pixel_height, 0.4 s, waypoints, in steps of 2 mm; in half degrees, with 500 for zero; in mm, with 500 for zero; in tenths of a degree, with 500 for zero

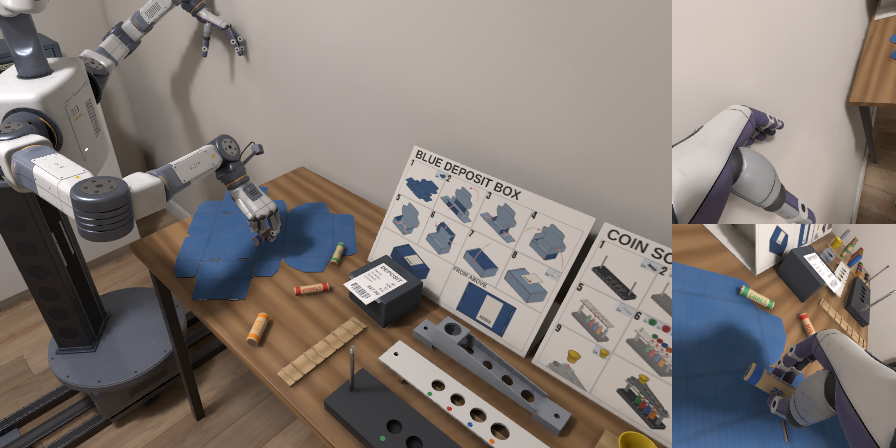R -177 712 957, 1 100 1, 80 0 -60, 17, tips 15 30 124, 24 61 126, 6 61 125, -9 41 57, -21 40 52. L -372 460 1604, 5 99 -12, -100 6 3, 96, tips 15 12 123, 21 -106 124, 4 -106 125, -12 -105 121, -23 -98 105. Base. Camera 1553, 0 58 81, 100 0 0

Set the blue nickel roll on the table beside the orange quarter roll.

R272259421499463501485t502519494i498489496m499492497r499502499l500501499 L226049547499493499500t500500500i500500500m500500500r485488495l480476481 B500500500
